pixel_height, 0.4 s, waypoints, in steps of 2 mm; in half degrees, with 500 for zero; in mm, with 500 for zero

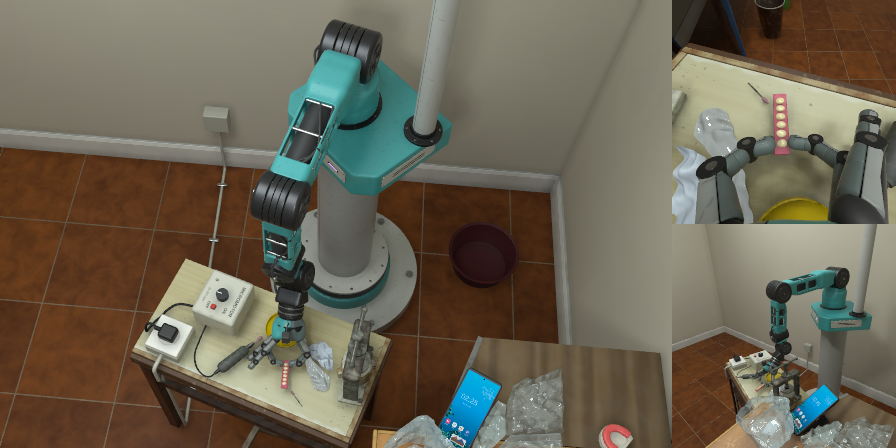R -81 1797 671, -10 69 -72, -100 -8 6, 11, tips 0 -15 107, 19 77 116, 0 10 109, -19 82 112. Camera 2391, 2 86 51, 100 -2 0

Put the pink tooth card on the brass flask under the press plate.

R287356327501470500489t500503499i500501499m500496498r500495504
